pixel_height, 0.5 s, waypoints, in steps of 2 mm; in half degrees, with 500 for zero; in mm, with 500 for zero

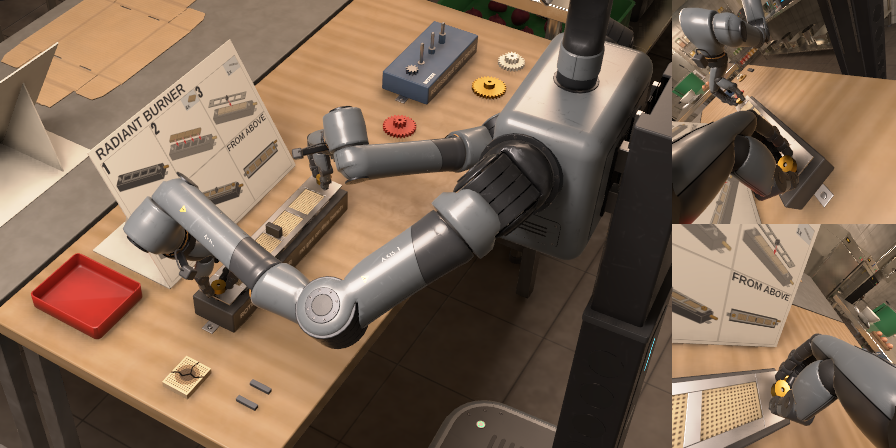R -26 1372 1594, 0 100 0, -27 0 96, 21, tips 17 25 124, 25 63 125, 6 62 124, -14 43 57. L -205 1372 1301, 1 100 0, -75 1 -67, 20, tips 17 -26 124, 25 -63 125, 6 -63 125, -14 -43 56. Camera 2277, 0 69 73, 100 0 0

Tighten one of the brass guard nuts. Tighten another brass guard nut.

R321176452500395500511t500495500i501508500m500508500r500497507 L218283452500394500514t500505500i501491500m500493500r500503507
